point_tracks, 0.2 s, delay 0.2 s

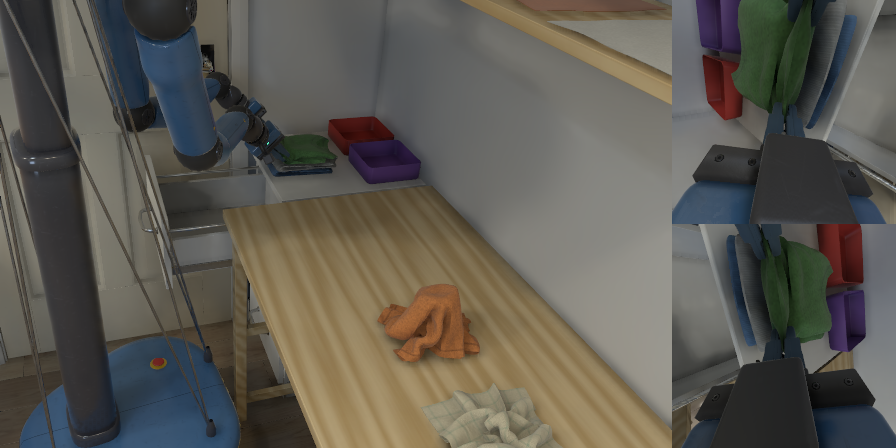R -152 -199 1858, 44 30 85, 73 -67 -13, 8. L -192 -260 1951, 64 59 48, -72 67 14, 7. Base. Camera 1665, 7 -85 -52
0: (259.0, 135.7, 1.756)
1: (278.0, 156.6, 1.860)
2: (285.1, 149.8, 1.856)
10: (242.2, 109.0, 1.893)
11: (267.5, 139.3, 1.953)
12: (274.0, 133.0, 1.949)
base: (0.000, 0.000, 0.000)

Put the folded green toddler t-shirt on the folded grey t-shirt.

0: (260.1, 135.5, 1.755)
1: (275.7, 159.4, 1.861)
2: (289.2, 146.4, 1.854)
10: (242.9, 108.0, 1.894)
11: (265.1, 141.5, 1.955)
12: (278.0, 128.9, 1.948)
